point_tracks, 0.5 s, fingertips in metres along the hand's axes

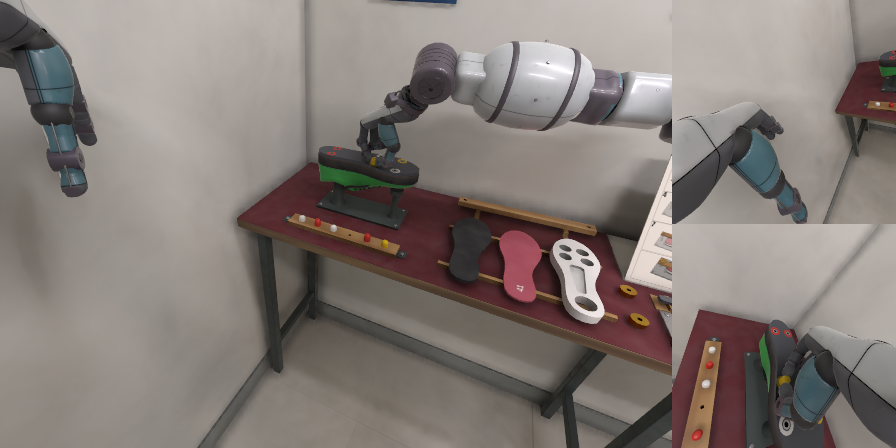R 97 -150 809, -3 83 56, -54 -49 69, 3, tips 23 41 133, 27 72 135, 9 56 78. L -298 -81 373, -4 82 57, 51 51 -69, 119, tips 21 13 152, 30 -130 154, 6 -130 154. Base. Camera 497, 4 -82 -58
0: (379.4, 113.4, 0.742)
1: (377.0, 164.2, 0.801)
2: (371.2, 160.8, 0.817)
3 thumb: (0.023, 0.041, 0.133)
4 index: (0.027, 0.072, 0.135)
5 middle: (0.009, 0.056, 0.078)
10: (20.6, 31.2, 0.304)
11: (70.9, 177.8, 0.325)
12: (77.0, 132.9, 0.421)
13 thumb: (0.021, 0.013, 0.152)
14 index: (0.030, -0.130, 0.154)
15 middle: (0.006, -0.130, 0.154)
base: (0.000, 0.000, 0.000)

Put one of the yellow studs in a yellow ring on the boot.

0: (379.5, 113.9, 0.737)
1: (372.8, 164.5, 0.798)
2: (375.4, 161.5, 0.814)
3 thumb: (0.026, 0.045, 0.131)
4 index: (0.027, 0.069, 0.133)
10: (19.7, 31.5, 0.304)
11: (70.2, 178.0, 0.325)
12: (76.4, 133.0, 0.421)
